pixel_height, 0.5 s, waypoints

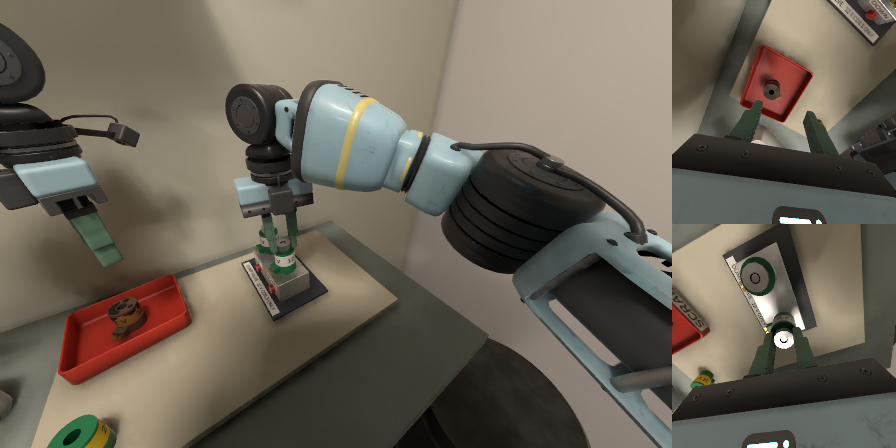R -96 233 333, 0 100 0, 89 0 46, 25. L -322 182 249, 0 100 -1, 83 -1 -56, 58. Base. Camera 364, 0 51 86, 100 0 0

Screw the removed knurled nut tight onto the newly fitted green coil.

R282241131500621500490 L100246181 B500500500
